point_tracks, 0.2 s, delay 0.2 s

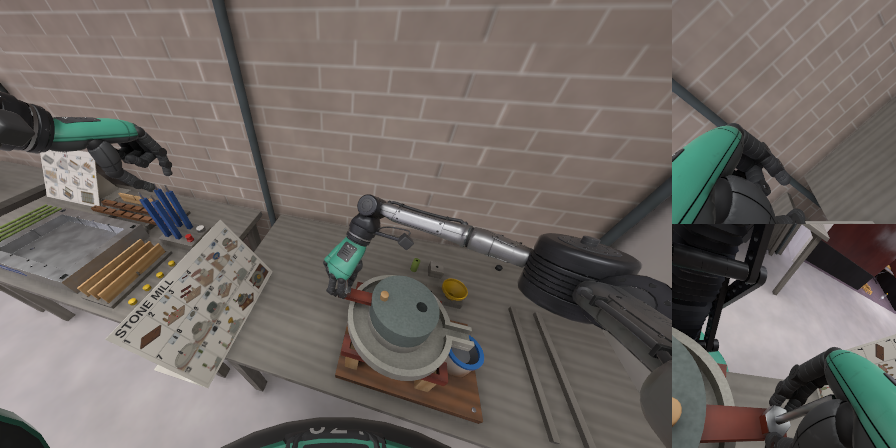R 25 164 576, 0 74 67, -69 49 -54, 20, tips 13 29 124, 24 64 126, 5 63 125, -10 41 57, -21 41 52. L -330 -86 412, 11 56 82, -41 78 -48, 13, tips 15 -27 124, 15 -68 125, 7 -43 74, -10 -40 66, -22 -39 59. Base. Head 0 42. Camera 792, 0 -74 -67
0: (346.1, 257.0, 0.496)
1: (349.7, 282.0, 0.587)
2: (339.5, 291.9, 0.566)
3: (0.013, 0.029, 0.124)
4: (0.024, 0.064, 0.126)
5: (0.005, 0.063, 0.125)
6: (-0.010, 0.041, 0.057)
7: (-0.021, 0.041, 0.052)
10: (89.7, 113.6, 0.314)
11: (148.1, 182.6, 0.404)
12: (162.5, 170.2, 0.420)
13: (0.015, -0.027, 0.124)
14: (0.015, -0.068, 0.125)
15: (0.007, -0.043, 0.074)
16: (-0.010, -0.040, 0.066)
17: (-0.022, -0.039, 0.059)
base: (0.000, 0.000, 0.000)
head: (-0.001, 0.734)

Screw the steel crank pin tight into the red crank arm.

0: (346.6, 256.6, 0.497)
1: (349.4, 285.1, 0.580)
2: (340.8, 288.4, 0.573)
3: (0.018, 0.048, 0.118)
4: (0.022, 0.051, 0.121)
5: (0.006, 0.055, 0.121)
6: (-0.010, 0.043, 0.055)
10: (90.0, 113.6, 0.314)
11: (148.2, 182.6, 0.404)
12: (162.7, 170.2, 0.420)
14: (0.015, -0.067, 0.126)
17: (-0.021, -0.039, 0.059)
head: (0.002, 0.734)
